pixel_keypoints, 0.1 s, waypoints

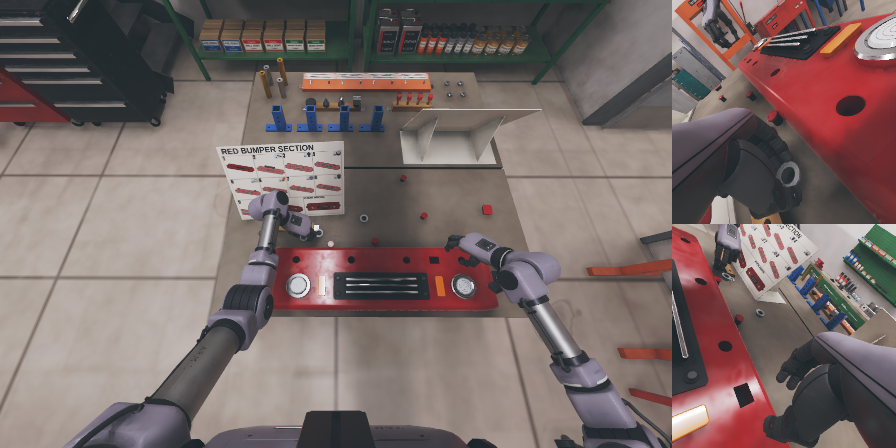R 391 100 746, -1 34 94, -58 -77 27, 41, tips 15 19 125, 23 74 126, 5 74 125, -11 40 66, -27 37 60. L -127 50 898, 2 37 93, -98 -16 9, 28, tips 15 -25 124, 22 -68 126, 5 -68 126, -11 -40 63, -27 -38 57. Base. Head 0 69. Camera 875, 0 -36 -93

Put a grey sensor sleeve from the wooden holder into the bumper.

R640532501626558499611532502t500500500i500500500m500499500r500501500l500500499 L459497460461513464470516466t500497500i500502500m500502500r500500500l500500500 B500500500 E498500
